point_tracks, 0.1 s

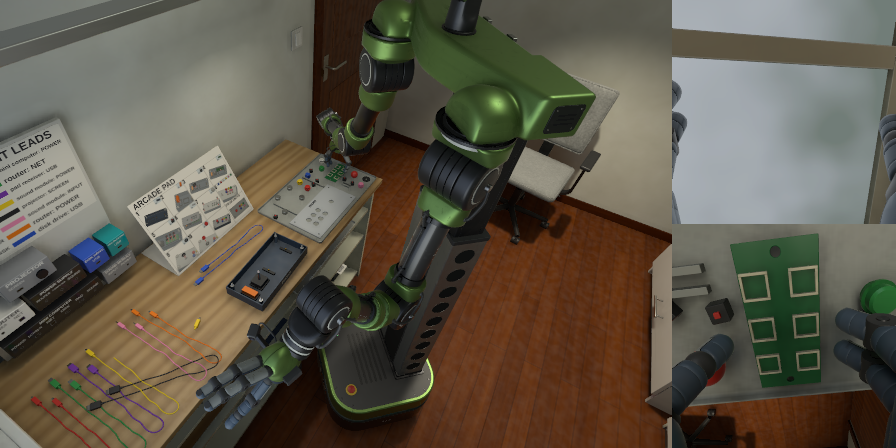R 6 -268 1832, -8 68 73, -85 -43 31, 67, tips 0 -43 145, 12 42 147, -12 41 146. L -184 300 638, -74 53 -41, 3 63 77, 126, tips 0 75 145, 12 -74 147, -12 -74 147. Base. Camera 1184, 7 -69 -72
0: (338.4, 144.0, 1.745)
1: (344.3, 169.0, 1.819)
2: (328.4, 161.8, 1.846)
3: (0.000, -0.043, 0.145)
4: (0.012, 0.042, 0.147)
5: (-0.012, 0.041, 0.146)
10: (280.7, 358.5, 0.688)
11: (231.9, 419.7, 0.695)
12: (209.2, 395.0, 0.582)
13: (0.000, 0.075, 0.145)
14: (0.012, -0.074, 0.147)
15: (-0.012, -0.074, 0.147)
base: (0.000, 0.000, 0.000)

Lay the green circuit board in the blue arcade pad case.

0: (338.7, 143.2, 1.750)
1: (345.0, 168.2, 1.822)
2: (328.8, 161.4, 1.850)
5: (-0.012, 0.042, 0.146)
10: (280.5, 358.7, 0.688)
11: (231.7, 419.8, 0.695)
12: (209.0, 395.3, 0.582)
